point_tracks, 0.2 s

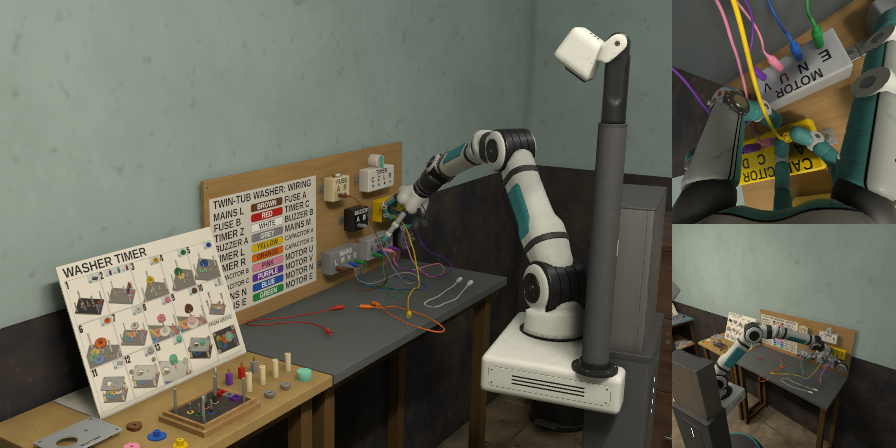R 174 -10 2549, -51 59 63, -65 -74 16, 16, tips 0 -17 132, 113 -36 129, 10 10 130, -12 11 131, -113 -37 129. Base. Camera 721, 0 -97 -22
0: (414.3, 196.0, 2.474)
1: (395.8, 224.2, 2.546)
2: (388.0, 215.5, 2.552)
3: (0.000, -0.017, 0.132)
4: (0.113, -0.036, 0.129)
5: (0.010, 0.010, 0.130)
6: (-0.012, 0.011, 0.131)
7: (-0.113, -0.037, 0.129)
base: (0.000, 0.000, 0.000)

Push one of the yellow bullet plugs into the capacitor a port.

0: (412.6, 196.2, 2.477)
1: (394.0, 224.4, 2.550)
2: (385.1, 213.8, 2.556)
4: (0.112, -0.036, 0.130)
5: (-0.009, 0.017, 0.127)
6: (0.009, 0.020, 0.127)
7: (-0.113, -0.037, 0.128)
base: (0.000, 0.000, 0.001)
